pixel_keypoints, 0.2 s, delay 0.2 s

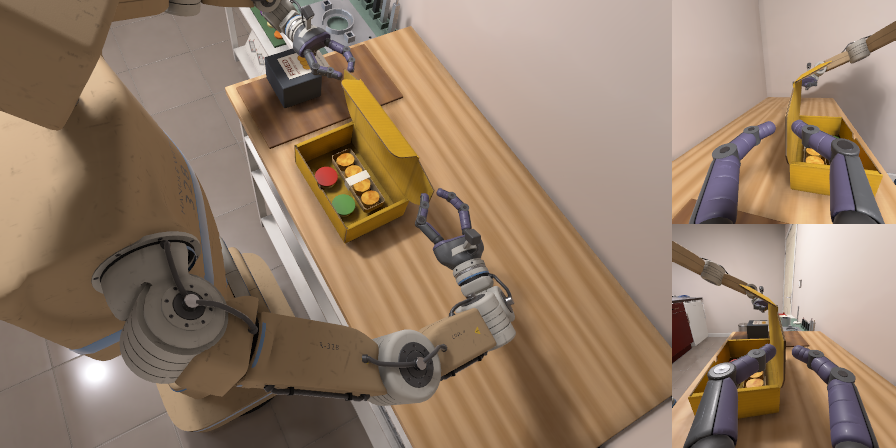R 192 -51 875, -32 -86 41, 95 -26 19, 18, tips 0 -17 146, 0 17 147. L 16 -347 1010, 65 70 -31, -76 56 -33, 18, tips 0 17 146, 0 -18 147. Base. Camera 936, 6 -44 -90

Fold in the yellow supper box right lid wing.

R612524510583447512593443509t500506499i500494498 L476237488507286491513280487t500494499i500508498 B500500500
